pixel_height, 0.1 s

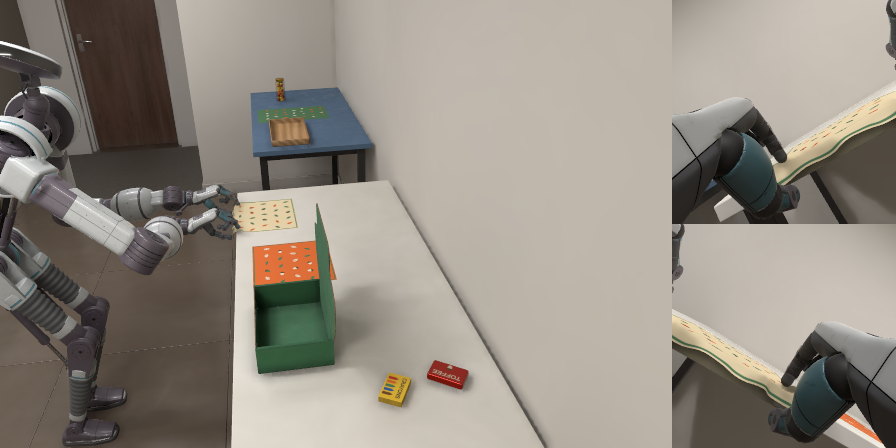R -442 1044 1935, 76 64 11, 63 -77 9, 20, tips 22 30 153, 23 86 154, 9 54 92. L -476 1043 2149, 75 65 12, -64 76 -11, 20, tips 21 -29 153, 23 -86 155, 9 -54 93. Base. Camera 1041, -1 47 88, 100 3 0

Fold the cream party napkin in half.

R231230000500500500495t500504501i500497500m500500501 L232206001500500500494t500495500i500504500m500500500 B500500500
